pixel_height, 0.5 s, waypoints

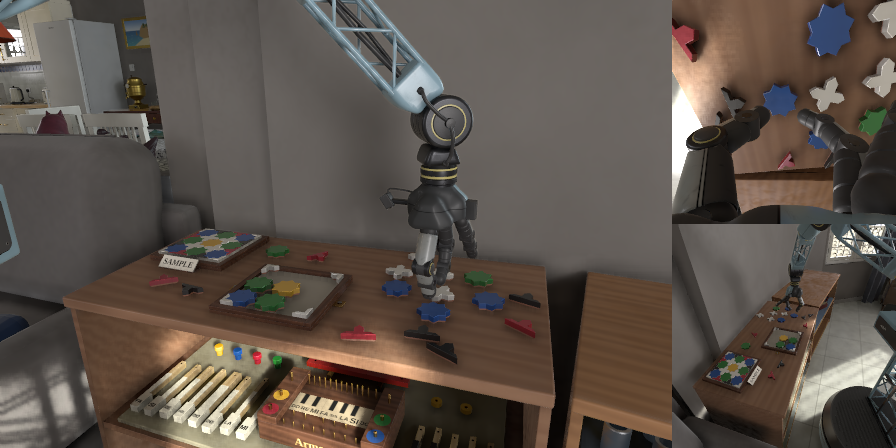R 164 351 744, 0 100 0, 52 -1 85, 34, tips 0 -30 176, 30 125 157, 0 28 178, -30 125 157. Base. Camera 422, -1 31 95, 100 4 0

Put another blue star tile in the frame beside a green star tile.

R433294039500502500499t500500500i500500500m500500500r500500500 B500500500
